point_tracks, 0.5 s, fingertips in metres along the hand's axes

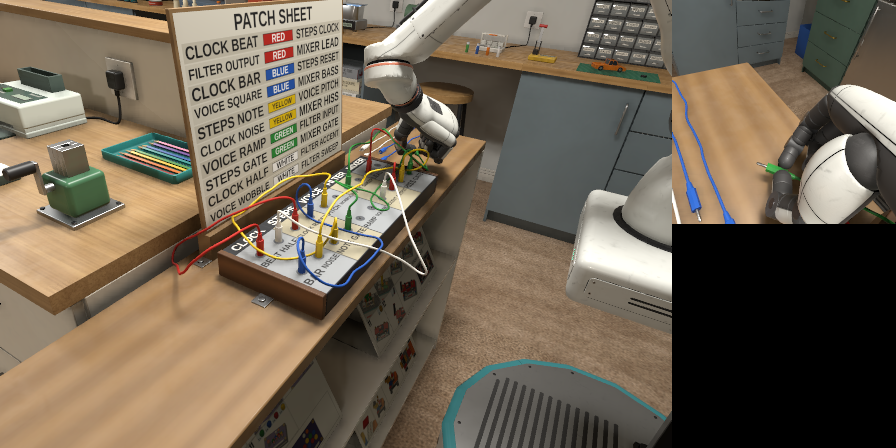R 189 -163 1055, -13 56 82, 98 -3 18, 0, tips 25 52 155, 26 77 157, 9 62 96, -14 59 86, -30 57 78. Base. Camera 421, 6 -86 -51
0: (431.4, 115.2, 0.956)
1: (411.7, 153.7, 1.053)
2: (419.8, 153.7, 1.057)
3 thumb: (0.025, 0.052, 0.155)
4 index: (0.026, 0.077, 0.157)
5 middle: (0.009, 0.062, 0.096)
6 ring: (-0.014, 0.059, 0.086)
7 little: (-0.030, 0.057, 0.078)
base: (0.000, 0.000, 0.000)

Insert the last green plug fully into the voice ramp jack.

0: (438.6, 98.5, 0.936)
1: (415.1, 138.5, 1.032)
2: (423.4, 138.7, 1.037)
3 thumb: (0.025, 0.057, 0.153)
4 index: (0.027, 0.072, 0.155)
5 middle: (0.009, 0.063, 0.093)
6 ring: (-0.015, 0.060, 0.083)
7 little: (-0.030, 0.058, 0.075)
